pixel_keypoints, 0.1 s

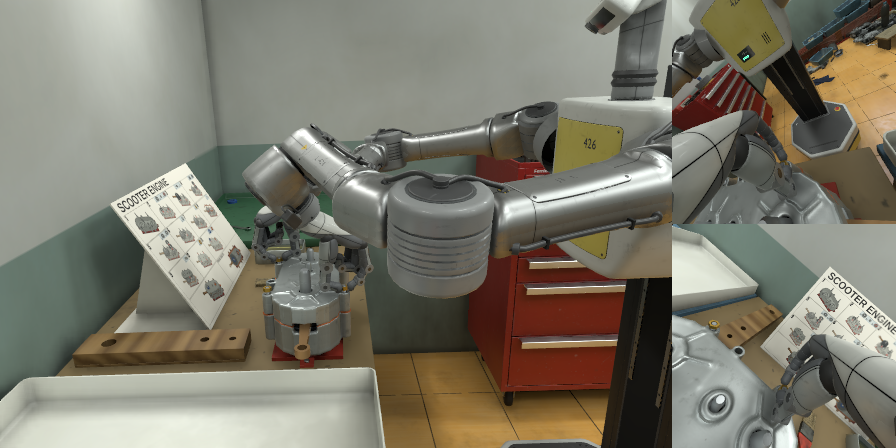R -116 73 958, 4 96 29, -99 8 -12, 1, tips 18 38 122, 19 63 123, 7 47 71, -11 45 63. L 14 113 817, 3 95 30, -94 13 -32, 1, tips 18 -38 122, 19 -63 124, 7 -47 72, -11 -45 63. Base. Camera 1243, -4 -95 -30

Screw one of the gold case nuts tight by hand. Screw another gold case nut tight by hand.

R439468500449551500435552500t500499500i500501500m500500500r500500500 L505497504503595503511593501t500499499i500501499m500500500r500500500 B500500500
